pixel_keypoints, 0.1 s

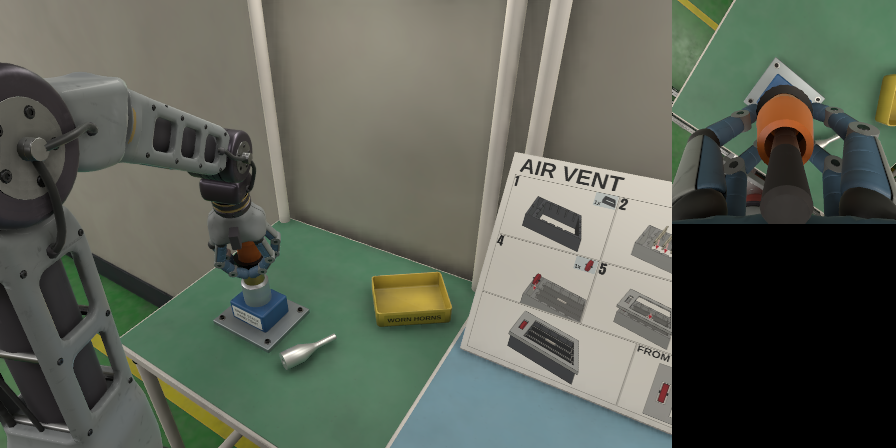R -156 75 872, 4 69 72, 99 -10 4, 51, tips 19 -32 146, 18 35 147, -18 6 140, -18 -6 140. Camera 684, -6 -83 -55

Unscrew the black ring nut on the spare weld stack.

R410488504401566492432551512t500526492i500463488m500493497r500507497
